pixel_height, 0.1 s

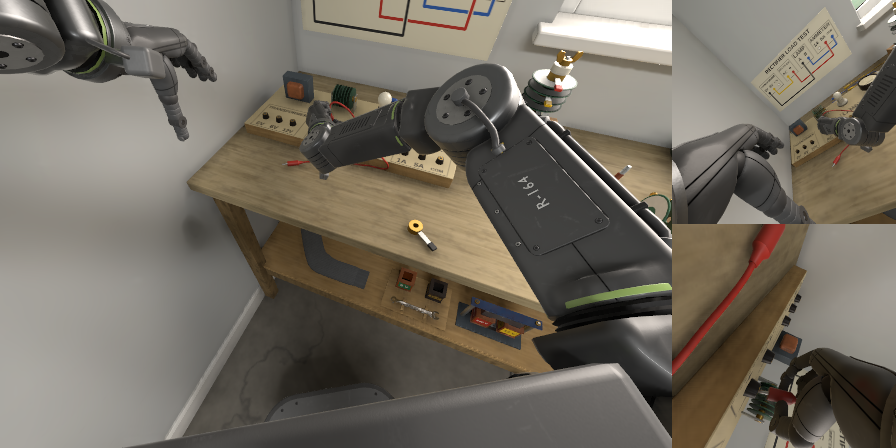R -6 411 626, 56 31 77, -78 -11 61, 2, tips 13 27 90, 19 46 91, 6 38 53, -9 37 47, -18 35 43. L -182 198 338, 4 97 24, -15 25 -96, 81, tips 13 10 103, 18 -89 104, 3 -90 105, -11 -90 102, -24 -88 86. Base. Camera 483, 0 81 59, 100 0 0

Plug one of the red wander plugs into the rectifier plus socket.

R333117072500500500498t504513494i500487492m500500500r500500500l500500500 L195101284 B500500500
